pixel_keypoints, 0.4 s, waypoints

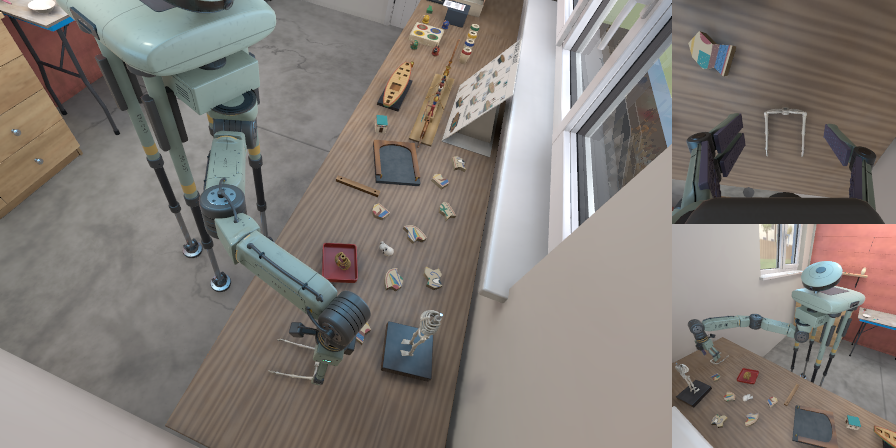R -32 297 818, -19 56 81, -19 79 -59, 98. Base. Camera 1682, 10 -58 -81

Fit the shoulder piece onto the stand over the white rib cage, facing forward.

R487685572482669561471744566 B500500500
